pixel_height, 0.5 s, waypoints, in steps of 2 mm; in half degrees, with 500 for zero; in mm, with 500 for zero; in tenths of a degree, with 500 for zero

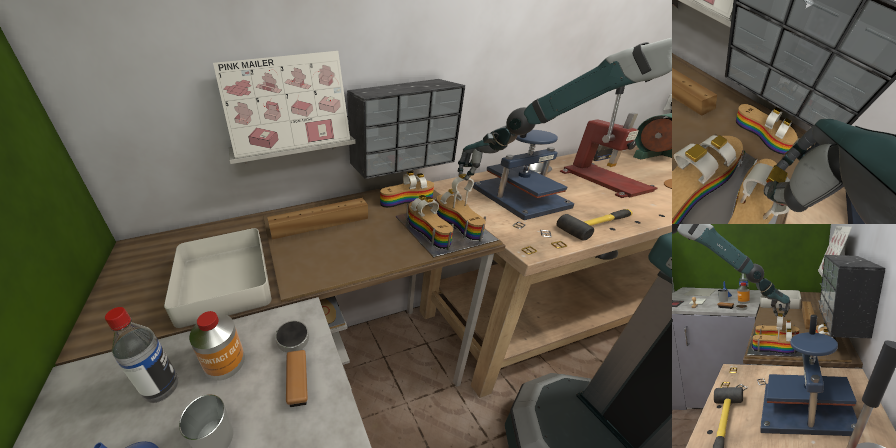R 411 475 1011, -27 96 -10, -30 2 95, 8, tips 17 30 124, 16 63 125, 7 44 65. Base. Camera 1581, -3 54 84, 100 6 0

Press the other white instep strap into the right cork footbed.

R463176549500500500492t500510498i501489497m500501498 B500500500
